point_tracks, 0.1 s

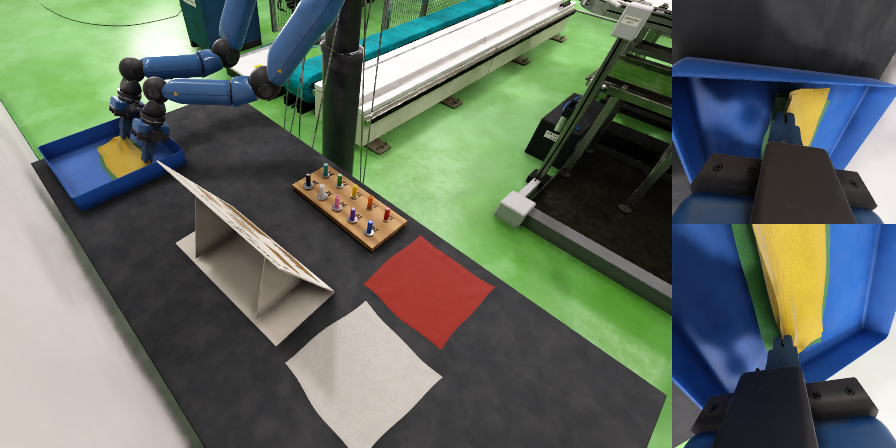R -733 -310 1238, -37 82 44, -62 13 -77, 2. L -614 -214 1158, -37 82 44, -63 13 -77, 2. Base. Camera 786, 3 -66 -75
0: (127.8, 100.1, 1.185)
1: (127.4, 133.9, 1.246)
2: (120.5, 133.5, 1.229)
10: (151.1, 122.2, 1.105)
11: (142.4, 157.0, 1.149)
12: (149.5, 157.1, 1.166)
base: (0.000, 0.000, 0.000)

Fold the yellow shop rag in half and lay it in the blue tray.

0: (128.7, 100.2, 1.186)
1: (128.4, 133.8, 1.248)
2: (122.2, 133.6, 1.232)
10: (151.3, 122.0, 1.105)
11: (143.5, 156.8, 1.152)
12: (149.9, 156.8, 1.167)
